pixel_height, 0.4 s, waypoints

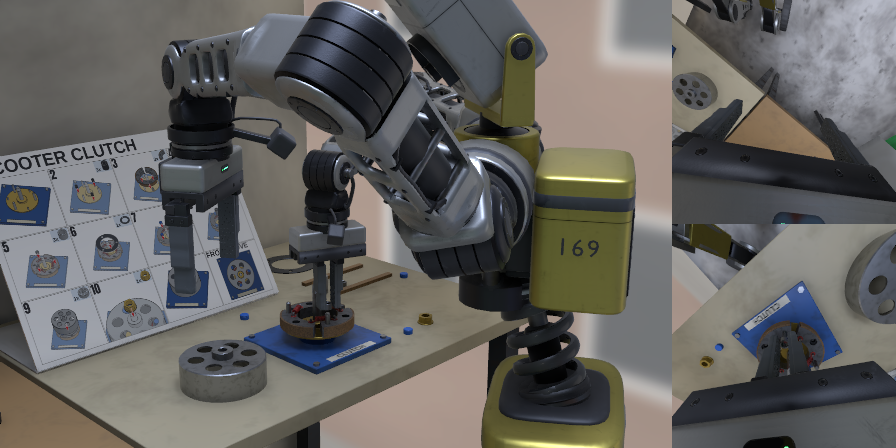R -18 525 1383, 0 100 0, -93 0 -38, 13. L -142 322 964, 0 100 0, -27 0 -96, 110. Base. Camera 618, 0 28 96, 100 1 0

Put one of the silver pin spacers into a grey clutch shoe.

R328303086500500501487 L207262297 B500500500
